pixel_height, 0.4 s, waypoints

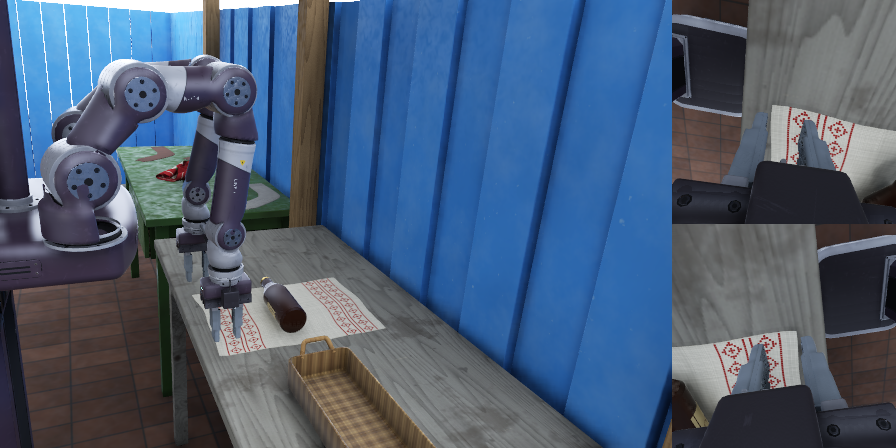R -189 594 996, 1 100 0, -91 1 -42, 33. L -316 594 1268, -1 100 0, 91 1 42, 32. Base. Camera 653, 2 32 95, 100 -7 0

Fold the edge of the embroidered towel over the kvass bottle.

R222347015500500500500 L198292014500500500500 B500500500
